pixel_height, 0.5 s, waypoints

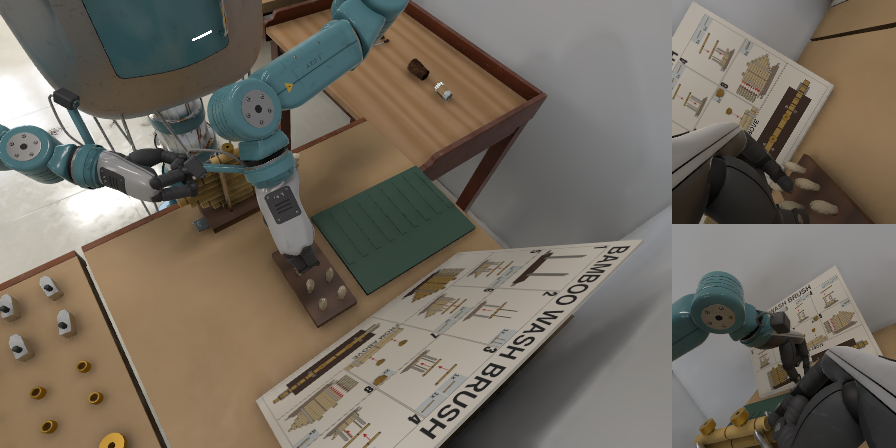R -165 451 386, 82 24 51, 55 -9 -83, 0, tips 21 44 80, 17 51 125, 6 43 75. L -12 500 268, 19 98 9, -45 0 89, 11, tips 15 -28 124, 15 -66 126, 6 -43 74. Base. Camera 586, 7 84 54, 100 -9 0

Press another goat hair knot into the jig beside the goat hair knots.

R202166135t500500500i499504500m500500500 L297264045500500500501t501500500i500500500m500500500
